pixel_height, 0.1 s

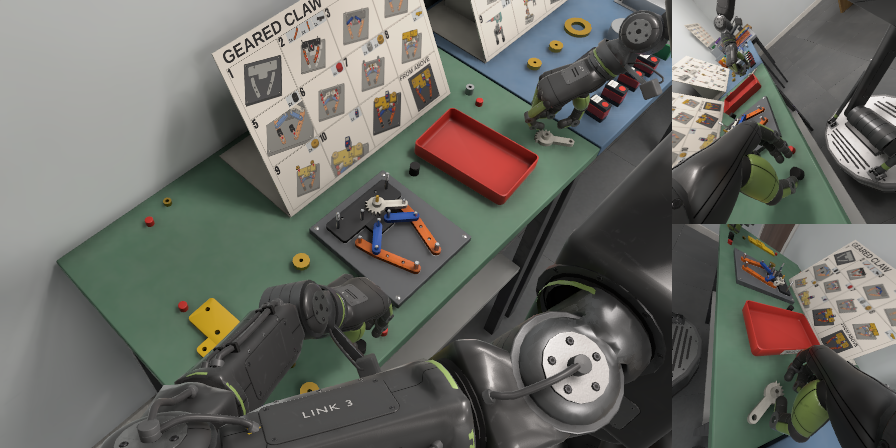R 390 887 827, -3 100 -1, -99 -3 -12, 12, tips 17 28 106, 17 66 108, 6 43 74, -10 40 66, -22 40 59. L 41 869 407, 1 100 -1, -71 0 -71, 25, tips 15 -26 125, 23 -67 125, 6 -67 125, -10 -40 66, -21 -39 60. Base. Camera 915, 0 82 57, 100 0 0

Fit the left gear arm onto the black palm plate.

R547128028t500500500i500500500m500500500r500500500l501500500 L362335046500500500501t500500500i500500500m500500500r500499500l500500500 B500500500
